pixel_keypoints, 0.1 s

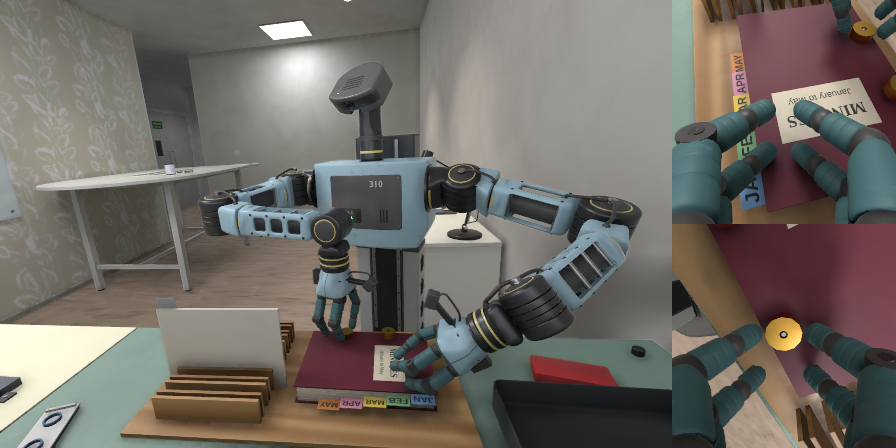R 7 218 678, 7 97 24, -52 24 -82, 30, tips 19 -23 131, 19 23 131, -19 24 131, -19 -23 131. L 117 239 529, -69 57 44, 36 -25 90, 12, tips 18 14 131, 19 -14 131, -19 -14 131, -19 14 131. Base. Camera 438, -6 -97 -24

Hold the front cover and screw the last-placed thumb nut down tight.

R497578481500648484503666481t500501500i500499500m500500500r500500500 L632671502570707498567723507t500500499i500500500m500496502r500502501 B500500500
